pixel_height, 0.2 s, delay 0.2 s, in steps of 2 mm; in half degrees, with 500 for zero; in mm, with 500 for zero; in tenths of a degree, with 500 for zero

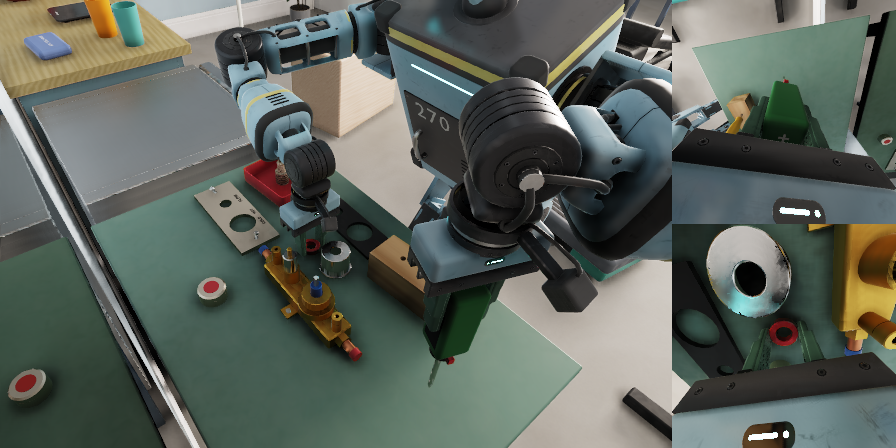R -39 663 628, -1 100 1, -77 0 -64, 37. L 133 379 266, 1 100 1, -96 1 -28, 42. Base. Camera 1517, 1 69 72, 100 -2 0

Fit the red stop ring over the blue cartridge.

R310234444500500500490 L455310569500500500488 B500500500
